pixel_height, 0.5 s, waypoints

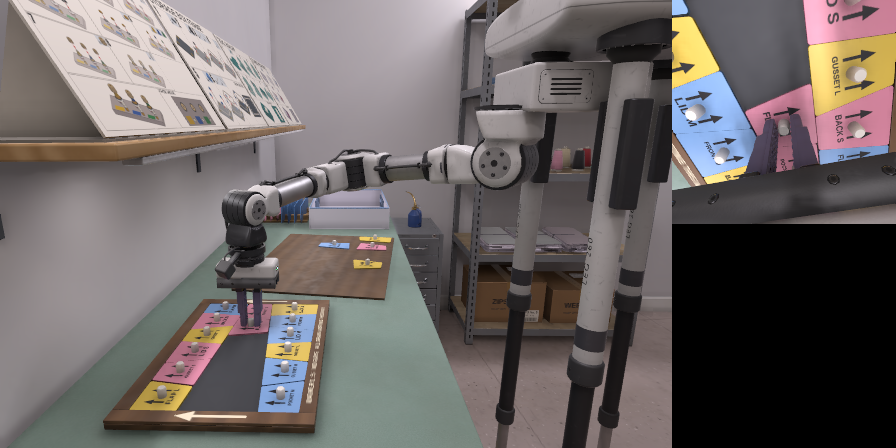R -171 379 778, 0 100 0, -100 0 4, 16. Base. Camera 410, 0 23 97, 100 1 0

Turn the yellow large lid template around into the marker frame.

R250314039500500500510 B500500500
